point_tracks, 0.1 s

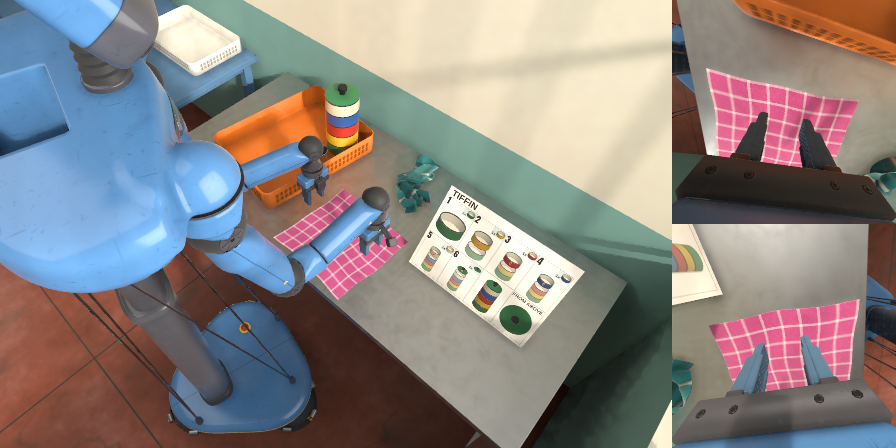R 107 66 1396, 0 58 81, -74 55 -39, 45. L -73 -92 1511, 0 58 82, 73 -56 39, 44. Base. Camera 1298, -1 -58 -81
0: (372.3, 221.8, 1.299)
1: (377.2, 238.5, 1.409)
2: (362.2, 250.7, 1.383)
10: (311.4, 171.3, 1.413)
11: (320.3, 190.4, 1.523)
12: (305.7, 200.6, 1.498)
base: (0.000, 0.000, 0.000)

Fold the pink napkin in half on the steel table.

0: (372.1, 221.6, 1.299)
1: (377.1, 238.3, 1.409)
2: (362.1, 250.5, 1.384)
10: (311.2, 171.2, 1.413)
11: (320.2, 190.3, 1.524)
12: (305.7, 200.5, 1.499)
